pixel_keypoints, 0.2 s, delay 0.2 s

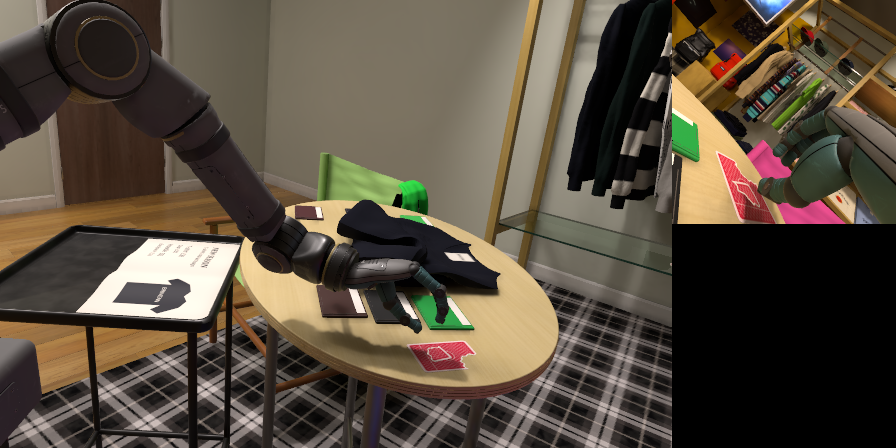R 118 123 627, 58 81 3, 75 -52 -42, 24, tips 13 21 105, 17 58 105, 3 57 105. Camera 1145, 8 -95 -31

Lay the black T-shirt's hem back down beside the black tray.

R540499504577623512608597511t500495500i500505500m500505500
